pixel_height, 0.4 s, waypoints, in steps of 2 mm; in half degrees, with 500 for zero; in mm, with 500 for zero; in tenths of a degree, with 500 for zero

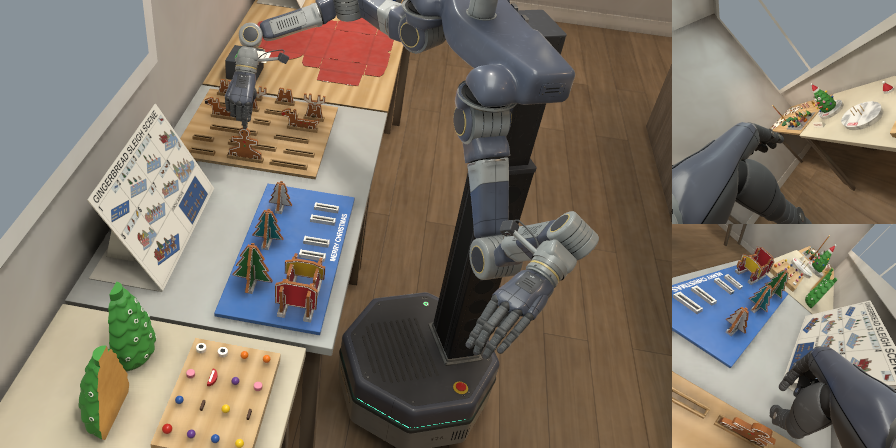R -183 1157 1750, 0 100 0, -17 0 -99, 11, tips 15 29 124, 15 65 126, 6 44 74, -10 40 66, -21 39 59. L 326 959 814, -33 88 -35, 60 48 64, 96, tips 15 12 123, 21 -106 124, 4 -106 125, -13 -107 122, -28 -104 102. Base. Camera 2128, 4 66 75, 100 -6 0

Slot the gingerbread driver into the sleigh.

R244119476501500500501t500500500i500500500m501500499r500500500l500500499 L487338584 B501500500
